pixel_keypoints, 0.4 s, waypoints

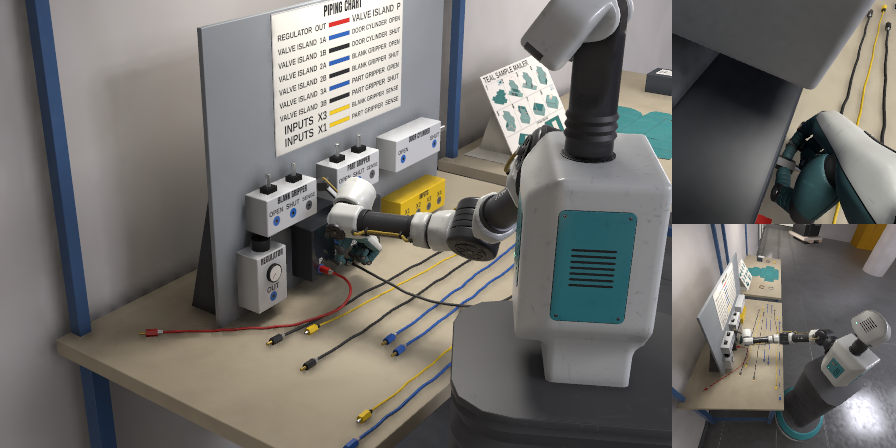R 17 96 2073, -39 84 38, 61 -7 79, 1, tips 17 36 105, 18 58 107, 7 45 62, -10 43 56, -22 42 51. Base. Camera 963, -1 -92 -40

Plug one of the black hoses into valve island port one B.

R522493501499560503502558500t504524484i505477484m500500500r499500499l501500499 B500500500
